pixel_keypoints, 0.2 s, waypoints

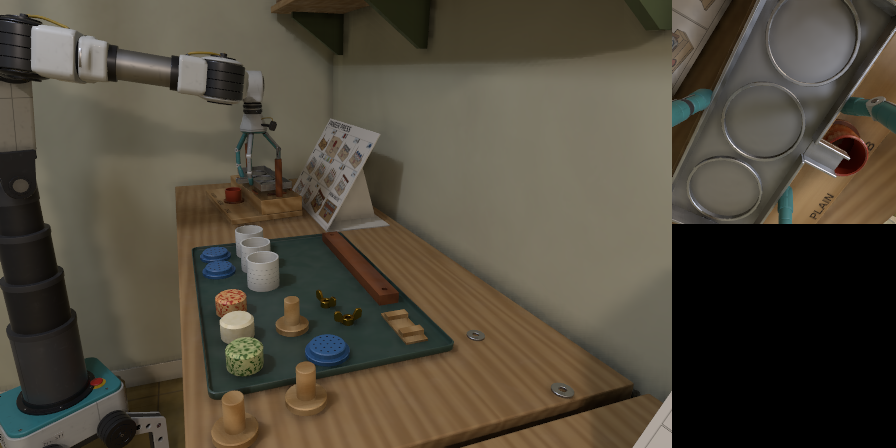R -261 -154 1489, -1 95 32, -89 14 -42, 120, tips 0 -77 199, 53 31 200, -51 31 200. Base. Camera 426, 1 -95 -32

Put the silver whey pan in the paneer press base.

R418373500437427497401431500t500512502i500494500m503490500 B500500500
